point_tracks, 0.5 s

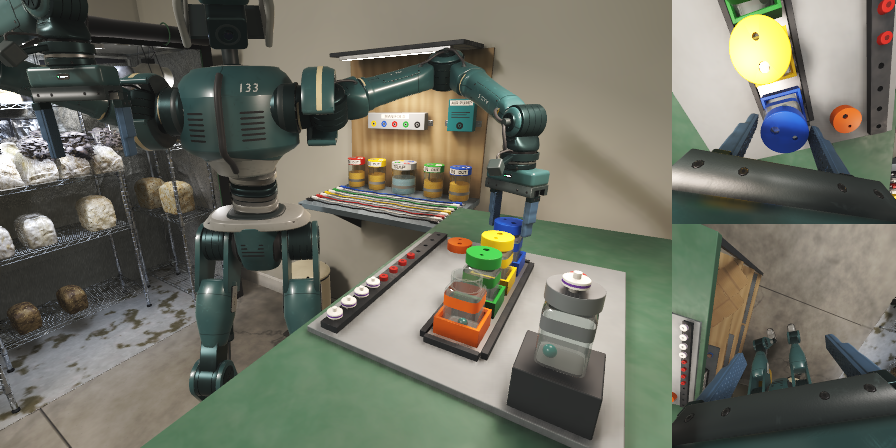R -386 -119 590, 3 94 34, -100 1 6, 110. L 362 2 773, 3 94 33, -43 -29 86, 70. Base. Camera 390, -3 -94 -34
0: (71.6, 66.5, 0.550)
1: (131.6, 147.1, 0.586)
2: (53.2, 149.3, 0.594)
10: (516.4, 166.6, 0.733)
11: (491.7, 217.9, 0.811)
12: (527.5, 230.4, 0.734)
base: (0.000, 0.000, 0.000)

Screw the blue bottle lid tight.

0: (71.5, 66.6, 0.550)
1: (131.5, 147.3, 0.586)
2: (53.0, 149.4, 0.594)
10: (515.8, 166.5, 0.734)
11: (486.7, 224.4, 0.773)
12: (529.6, 223.1, 0.773)
